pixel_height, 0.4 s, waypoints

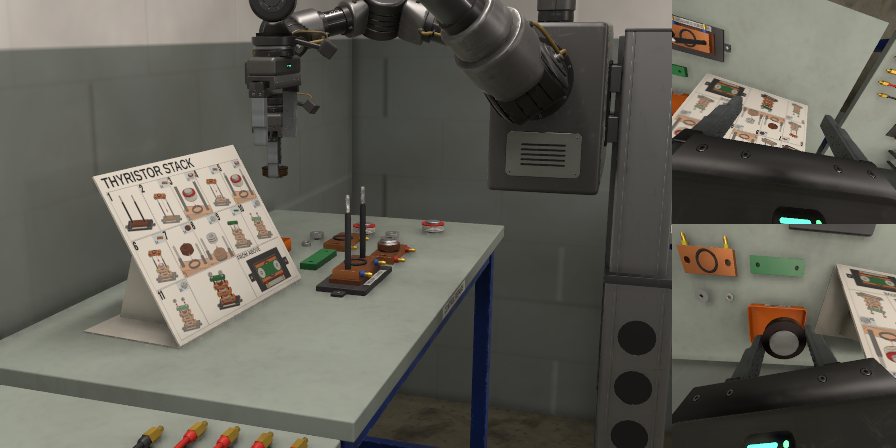R -131 284 1803, 1 100 0, -5 0 -100, 55. L -96 159 1365, 0 100 0, -32 0 -95, 110. Base. Camera 487, 0 22 98, 100 0 0

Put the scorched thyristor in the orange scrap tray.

R258213098500516500490 L275133328 B500500500
